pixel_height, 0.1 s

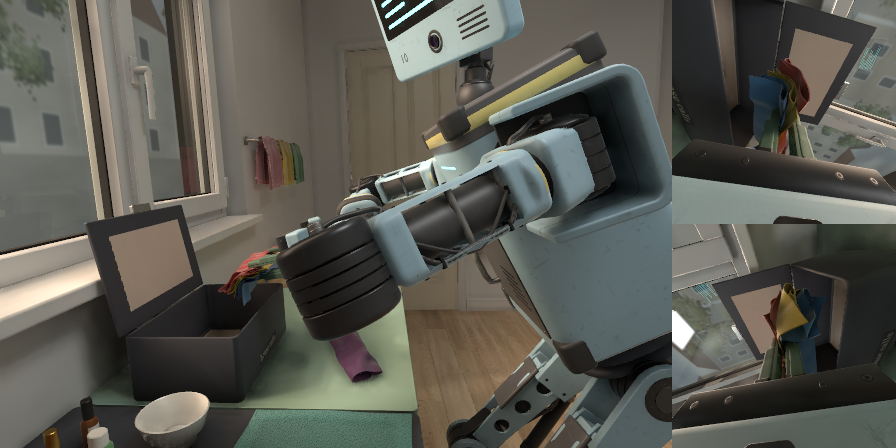R -149 186 896, -97 20 -12, 21 98 -1, 7. L -162 186 756, -91 21 36, -21 -98 3, 14. Base. Camera 389, -1 14 99, 100 5 0

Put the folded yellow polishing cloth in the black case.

R274253203500500500499 L256269204500500500497 B504506500
